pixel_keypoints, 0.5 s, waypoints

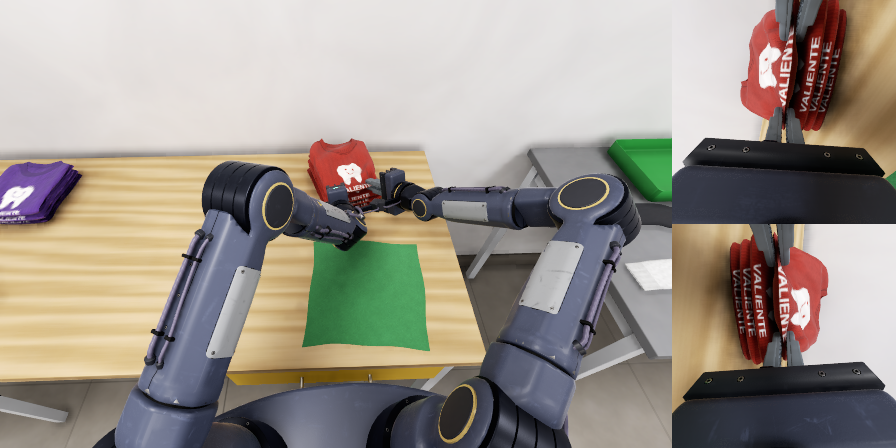R 98 -112 920, -53 -30 79, -17 -88 -44, 7. L -2 -82 897, -11 -43 90, 17 88 44, 5. Base. Head -6 52. Camera 1556, 0 -61 -79

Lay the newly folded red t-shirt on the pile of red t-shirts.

R564455501534445497533436501 L507484497500461494499453498 B500500500 E500500
